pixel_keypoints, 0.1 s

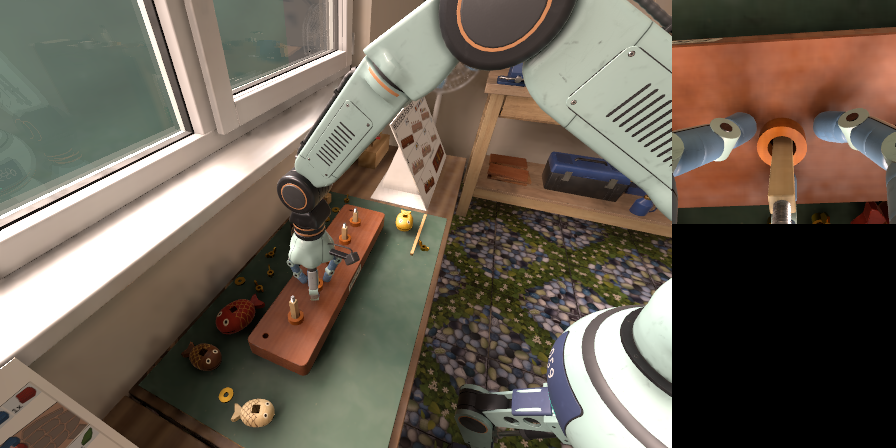R -46 130 679, 2 78 63, -84 36 -41, 42, tips 0 -29 146, 26 15 146, -24 14 146. Base. Camera 592, -1 -78 -63

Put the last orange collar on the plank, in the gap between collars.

R474520489491572491464591488t500499500i502502500m498501500
